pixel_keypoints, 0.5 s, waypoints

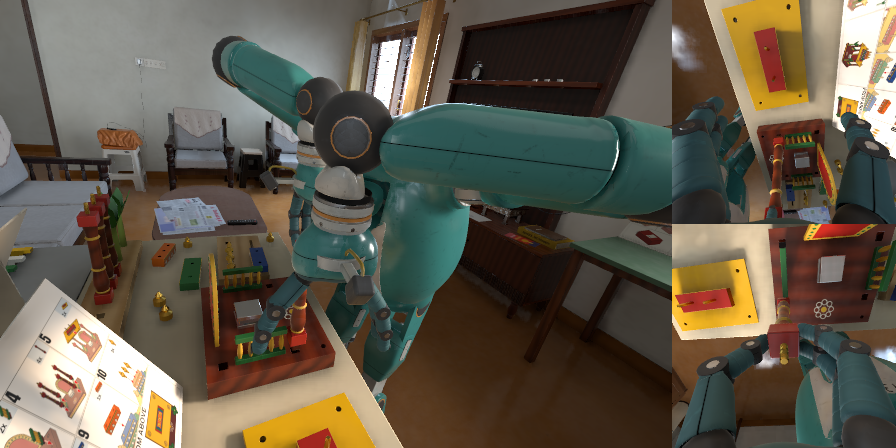R -53 38 546, -13 92 38, -39 -40 83, 26, tips 0 -22 145, 12 21 146, -12 21 146. L -14 134 367, -13 92 38, -97 -3 -26, 126, tips 0 74 145, 12 -73 147, -12 -73 147. Base. Camera 539, 12 -92 -38

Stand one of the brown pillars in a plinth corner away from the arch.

R476434503473539514466526492t500522491i500483494m500483494 L500534503426674505542662501t500499500i500500500m500501500 B500500500
